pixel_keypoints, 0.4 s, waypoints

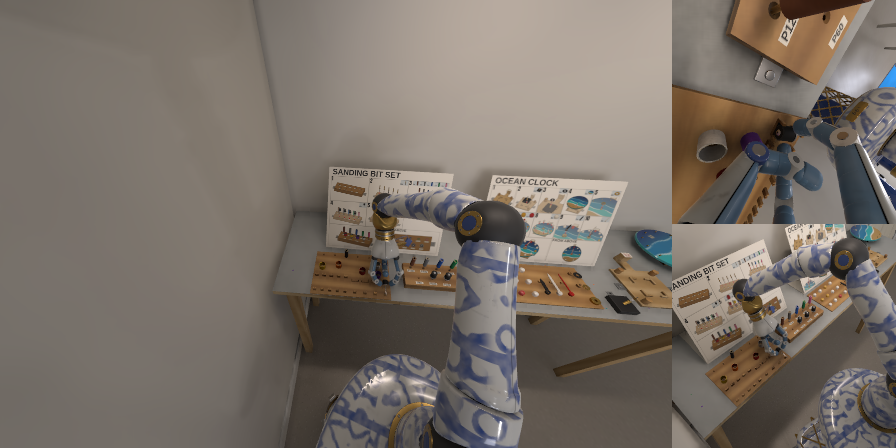R 162 185 739, 7 96 27, -14 28 -95, 31, tips 0 29 103, 18 10 146, -18 10 147. Base. Camera 1541, 0 -69 -72

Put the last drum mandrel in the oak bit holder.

R547534509547577515548591503t500500499i500500500m499501500 B500500500
